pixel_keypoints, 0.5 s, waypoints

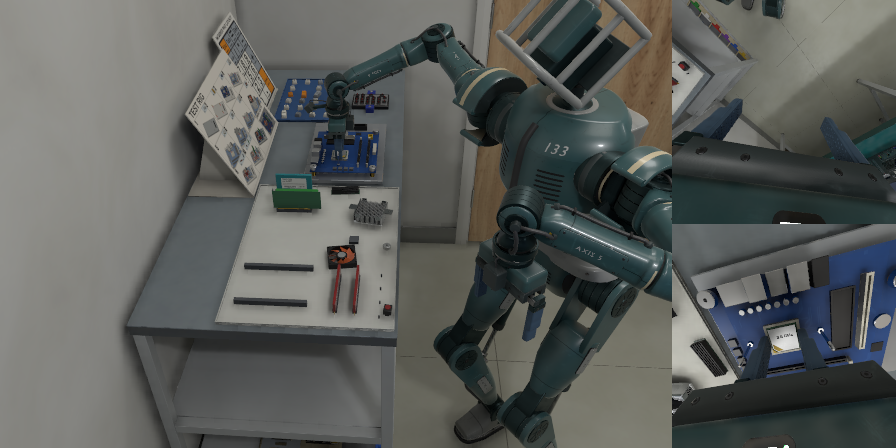R 10 -216 1922, 4 79 62, 9 -62 78, 39. L 283 145 1097, 4 79 62, 50 52 -70, 110. Base. Camera 1916, -4 -79 -62

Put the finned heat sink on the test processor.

R501335499502399497503380502 L675547500 B500500500
